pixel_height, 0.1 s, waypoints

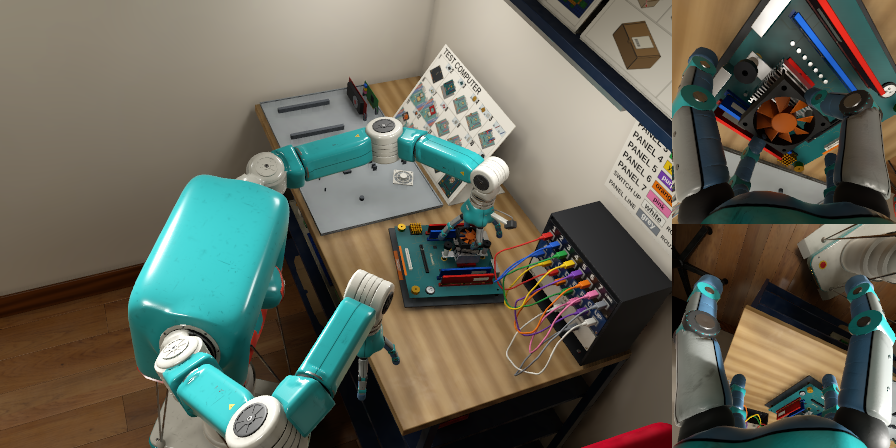R 103 1084 642, 0 100 -1, -5 1 100, 126, tips 0 -73 123, 72 0 123, 0 72 123, -72 0 123. L 411 1204 1084, 0 100 1, 10 0 -100, 54, tips 0 33 123, 76 0 122, 0 -34 123, -76 0 121. Base. Camera 1326, 4 73 68, 100 -5 0

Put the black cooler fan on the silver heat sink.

R358359242500501500500r500500500 L468238109500500501485t500483494i500500500m500525491r500500500 B500500499
